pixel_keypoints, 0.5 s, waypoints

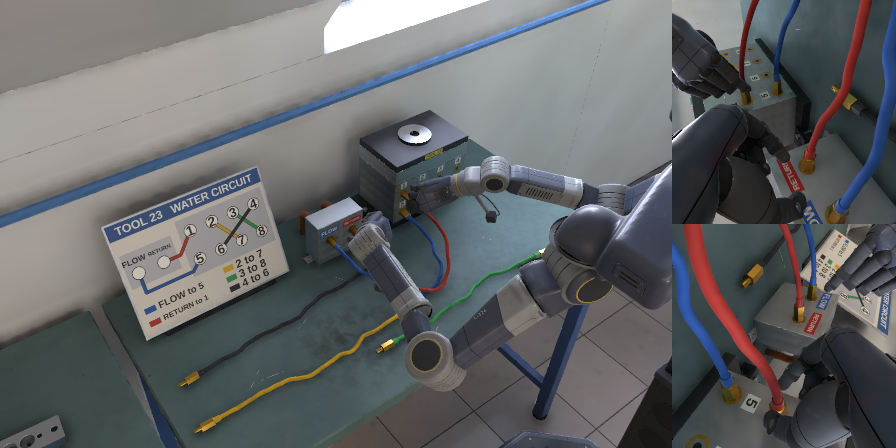R 208 -59 1722, -41 -4 91, -81 47 -35, 12, tips 15 28 124, 15 66 125, 6 43 70, -10 41 62, -21 39 57. L 58 30 1617, -52 1 85, -81 29 -50, 19, tips 15 -23 124, 15 -70 125, 6 -44 74, -10 -40 66, -22 -39 60. Base. Camera 1220, 0 -75 -67

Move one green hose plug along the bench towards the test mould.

R609453478588449481577459479t500494501i499506501m500500504r500500503l500500502 L551517500516520500529513500t500500500i500500500m500500500r500500500l500500500 B500500500
